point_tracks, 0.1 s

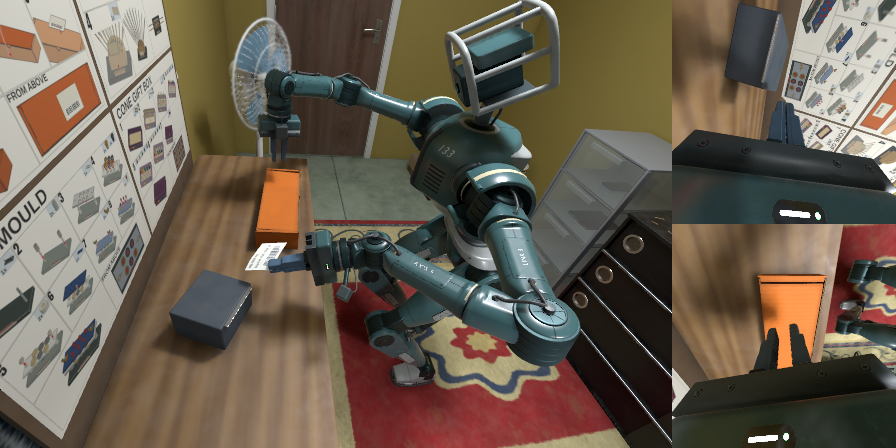R -170 -199 979, -13 77 63, 95 -9 31, 17. L -124 85 672, -99 16 2, -13 -75 -64, 0. Base. Camera 634, 11 -76 -64
0: (278.3, 116.6, 0.904)
1: (271.3, 156.1, 0.973)
2: (283.7, 155.7, 0.985)
10: (332.3, 255.8, 0.669)
11: (272.7, 261.5, 0.665)
12: (275.2, 268.1, 0.678)
base: (0.000, 0.000, 0.000)

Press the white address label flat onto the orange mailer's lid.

0: (277.2, 118.3, 0.898)
1: (271.2, 158.6, 0.965)
2: (281.7, 156.7, 0.982)
10: (330.7, 234.1, 0.710)
11: (275.3, 244.1, 0.706)
12: (278.2, 250.4, 0.719)
base: (0.000, 0.000, 0.001)
